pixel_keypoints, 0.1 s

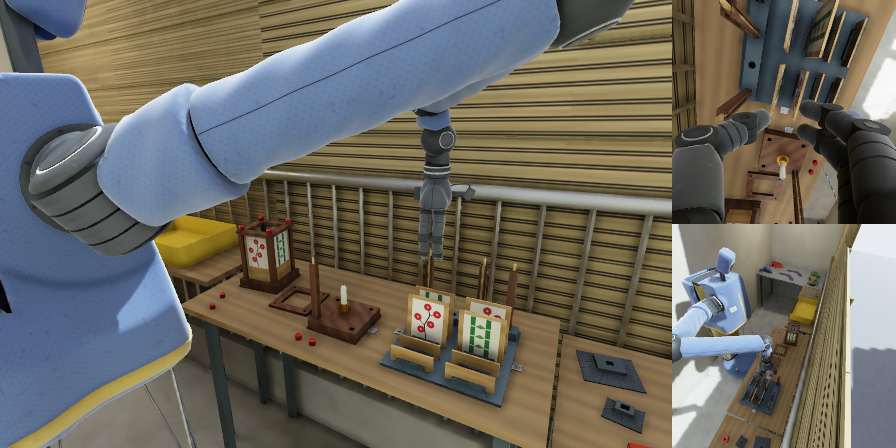R 239 61 918, 4 95 31, -39 30 -87, 32, tips 0 -28 176, 15 27 178, -15 27 178. Base. Camera 595, -4 -95 -31

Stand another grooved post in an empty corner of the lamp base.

R608465502609530500602540505t500500500i500500500m500501500 B500500500
